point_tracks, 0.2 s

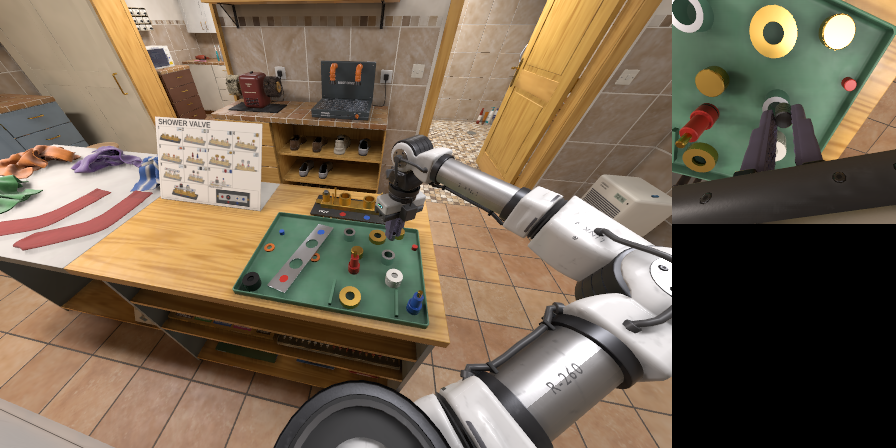R 155 23 608, 0 75 67, 92 -25 29, 16. Base. Camera 1381, 0 -74 -67
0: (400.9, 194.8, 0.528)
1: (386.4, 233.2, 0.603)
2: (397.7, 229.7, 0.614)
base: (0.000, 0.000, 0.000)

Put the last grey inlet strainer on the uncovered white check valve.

0: (399.8, 177.9, 0.572)
1: (389.1, 214.9, 0.650)
2: (394.9, 213.1, 0.656)
